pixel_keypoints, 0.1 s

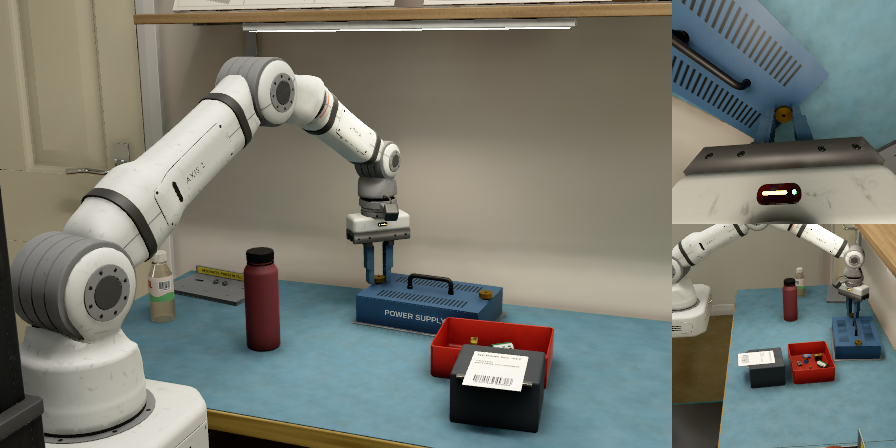R 81 98 1565, 2 97 24, -95 10 -29, 23. Base. Camera 546, -2 -97 -24

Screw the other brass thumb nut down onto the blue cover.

R541484500547577495536576505
